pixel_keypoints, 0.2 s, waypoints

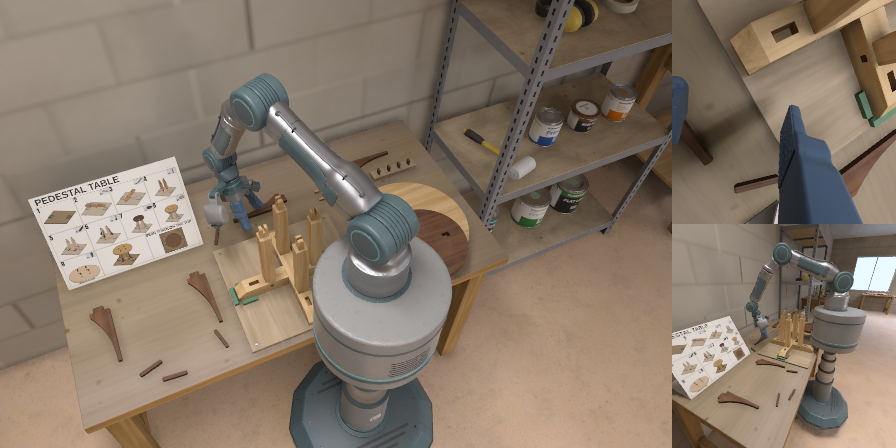R -278 4 1782, 23 80 55, -33 59 -73, 80. Base. Camera 2247, 2 -62 -79

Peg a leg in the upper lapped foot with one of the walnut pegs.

R375478506385501515380536517 B500500500
